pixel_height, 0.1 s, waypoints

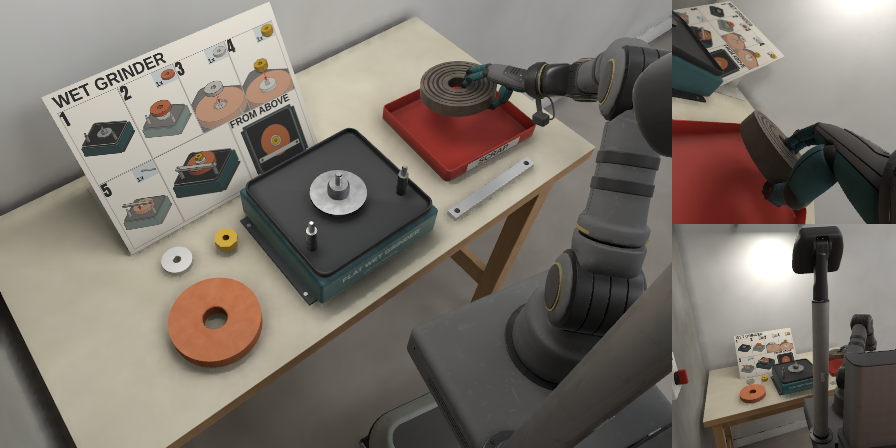R 293 783 872, -35 90 25, -73 -43 53, 41, tips 13 16 103, 19 70 105, 6 70 105. Base. Camera 881, 1 81 58, 100 -2 0

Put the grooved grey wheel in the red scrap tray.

R471117042500500501485t503529492i500483498m499480493 B500500500
